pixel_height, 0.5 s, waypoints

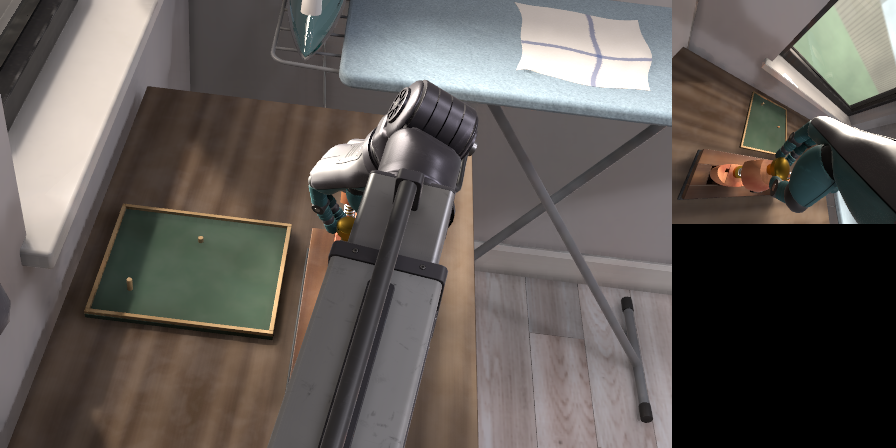R 83 780 815, 20 97 11, -82 11 57, 22, tips 15 29 121, 23 67 123, 6 66 122, -8 29 69, -16 31 59. Base. Camera 1053, 6 69 72, 100 -9 0

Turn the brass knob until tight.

R347224273501625499485t502516495i499493498m500491497r500500495l500500498 B500500500
